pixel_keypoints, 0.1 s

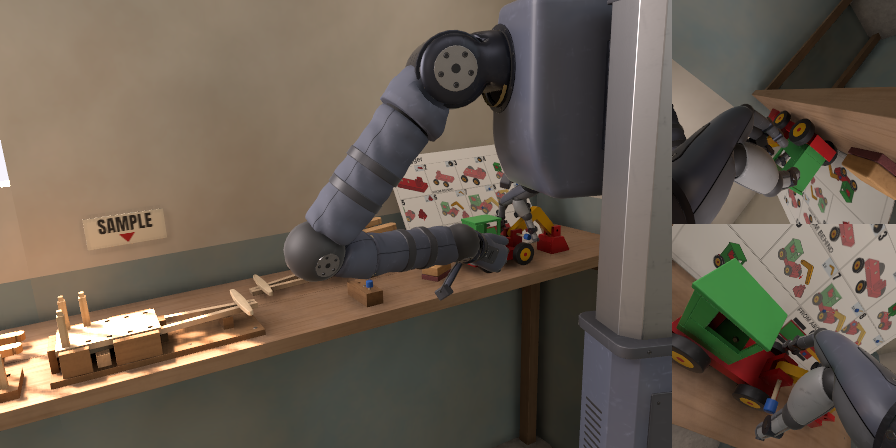R 450 20 1325, 22 93 30, -41 -19 89, 96, tips 16 -12 123, 24 104 125, 6 107 125, -10 40 66, -22 39 59. L 314 64 1195, -3 -12 99, -93 -37 -8, 17, tips 15 -24 125, 15 -70 125, 7 -44 74, -10 -40 66, -22 -39 59. Base. Camera 443, -7 -97 -24

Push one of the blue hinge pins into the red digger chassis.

R673442500696518500663504500t500500500i500502499m500500500r500500500l500500500 L638552488618541492631548489t500499500i500500500m500500500r500500500l500500499 B500500500
